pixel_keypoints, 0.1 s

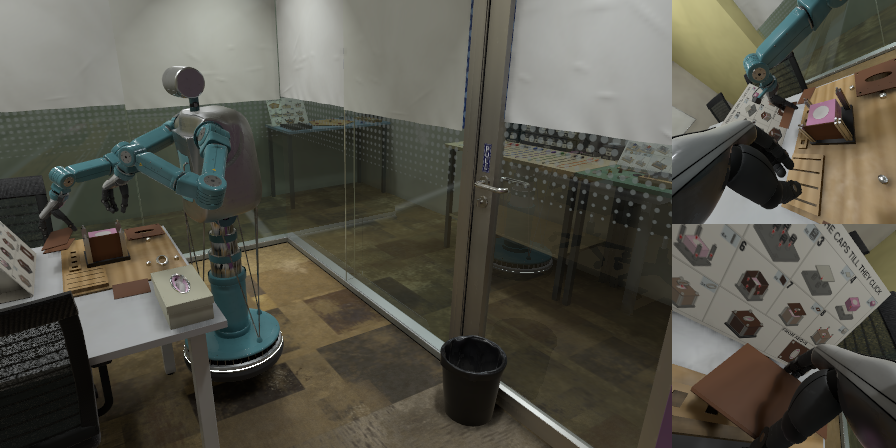R -1061 31 1854, 25 86 45, -96 28 0, 94, tips 15 -6 125, 21 103 125, 4 102 125. L -751 -53 1664, 1 94 33, 96 8 -26, 16, tips 15 -31 124, 21 -62 125, 4 -63 126. Base. Camera 1517, -2 -94 -34

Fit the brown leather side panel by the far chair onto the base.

R210469500238504500214515500t499523502i500486503m501491501 L278424500287475501280474499t500500500i499499500m500500500
